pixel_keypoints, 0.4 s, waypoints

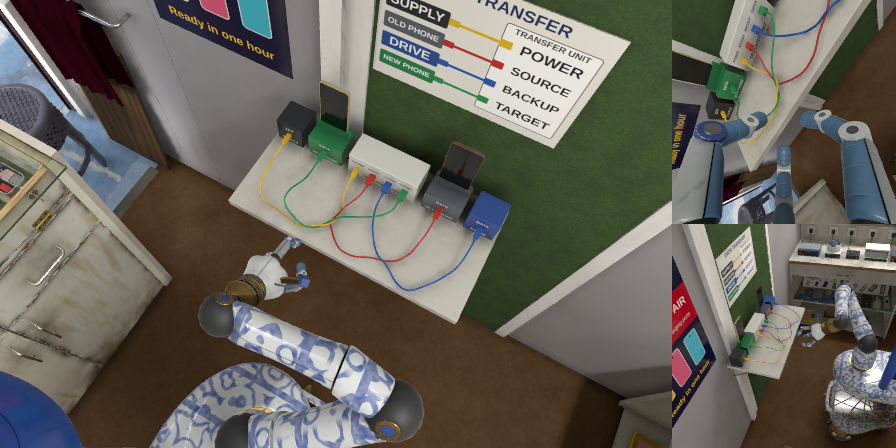R -95 67 1068, 39 -34 85, -32 82 48, 44, tips 0 -30 147, 26 15 146, -26 15 146. Base. Camera 1089, 1 -41 -91

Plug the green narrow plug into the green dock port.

done
